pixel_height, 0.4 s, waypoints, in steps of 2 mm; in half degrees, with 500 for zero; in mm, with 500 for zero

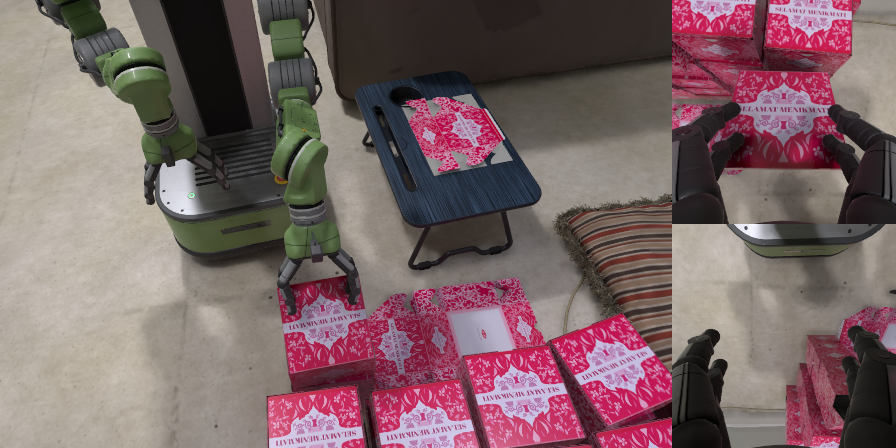R -325 684 635, 0 100 0, 98 0 22, 126, tips 18 -74 147, 18 74 147, -18 74 147, -18 -74 147. L -59 740 408, 8 86 -50, -99 -1 -17, 89, tips 18 53 147, 18 -53 147, -18 -53 147, -18 53 147. Camera 1214, -4 79 61, 100 4 0

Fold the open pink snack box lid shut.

R187184265500500500500 L321300217500500500501t500500501i500500500m500500500r500500500
